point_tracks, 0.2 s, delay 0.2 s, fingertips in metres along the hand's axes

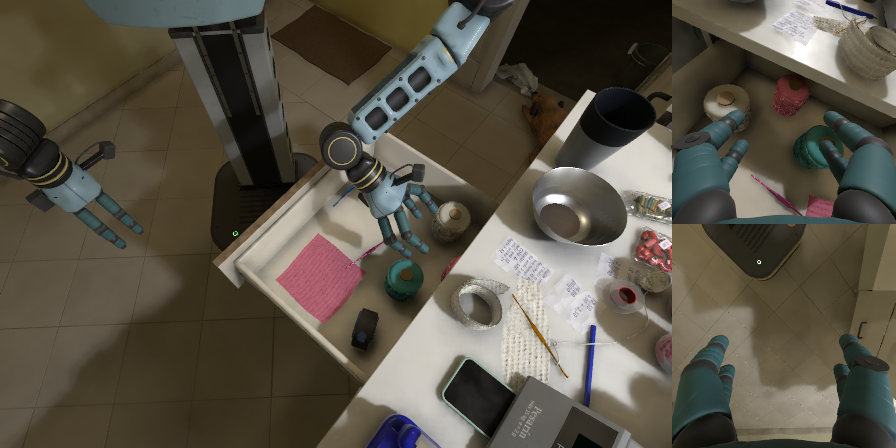R -421 -17 655, 3 44 90, 76 57 -31, 112, tips 19 -66 131, 19 66 131, -19 66 131, -19 -66 131. L 156 9 667, 68 62 39, -34 74 -59, 82, tips 19 49 131, 19 -49 131, -19 -49 131, -19 49 131. Camera 726, -1 -44 -90
0: (59.3, 177.2, 0.548)
1: (86.8, 194.0, 0.676)
2: (127.0, 234.6, 0.635)
3 thumb: (0.019, -0.066, 0.131)
4 index: (0.019, 0.066, 0.131)
5 middle: (-0.019, 0.066, 0.131)
6 ring: (-0.019, -0.066, 0.131)
10: (377.9, 185.5, 0.620)
11: (412.6, 249.2, 0.637)
12: (423.4, 208.6, 0.697)
13 thumb: (0.019, 0.049, 0.131)
14 index: (0.019, -0.049, 0.131)
15 middle: (-0.019, -0.049, 0.131)
16 ring: (-0.019, 0.049, 0.131)

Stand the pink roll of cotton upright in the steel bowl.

0: (48.6, 178.9, 0.549)
1: (77.2, 195.0, 0.676)
2: (117.1, 236.0, 0.637)
5 middle: (-0.019, 0.066, 0.132)
10: (378.1, 185.7, 0.620)
11: (412.7, 249.5, 0.637)
12: (423.5, 208.7, 0.697)
